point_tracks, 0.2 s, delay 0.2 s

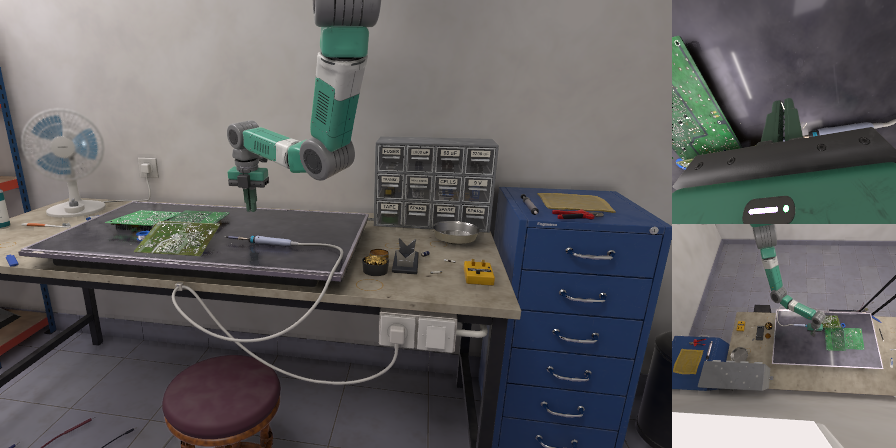R -258 -51 1406, 2 91 41, 98 7 -20, 4. Base. Camera 1236, 0 -95 -31
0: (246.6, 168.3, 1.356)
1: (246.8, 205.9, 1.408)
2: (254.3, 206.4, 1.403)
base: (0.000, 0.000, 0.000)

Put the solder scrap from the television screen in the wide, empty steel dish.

0: (283.0, 167.1, 1.364)
1: (283.5, 204.2, 1.418)
2: (289.5, 204.7, 1.413)
